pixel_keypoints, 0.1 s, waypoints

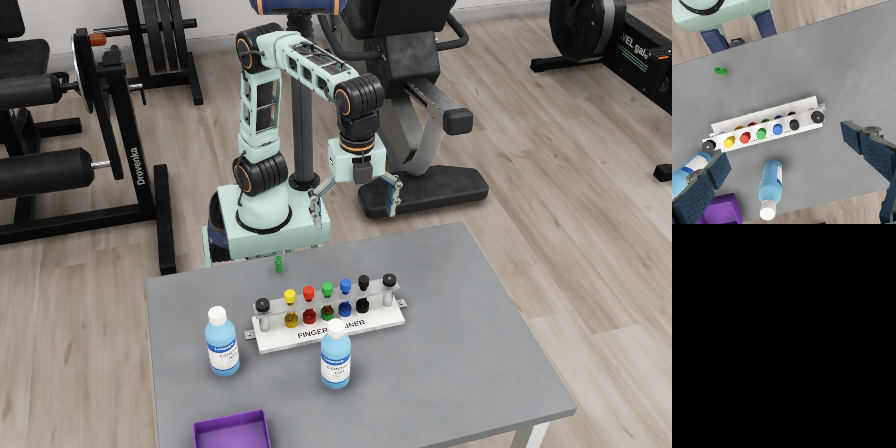R 36 -10 1325, -1 74 67, 97 -17 20, 138. Base. Camera 2034, 1 -74 -67

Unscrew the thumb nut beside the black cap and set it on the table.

R519420500479501500555482500 B531493500
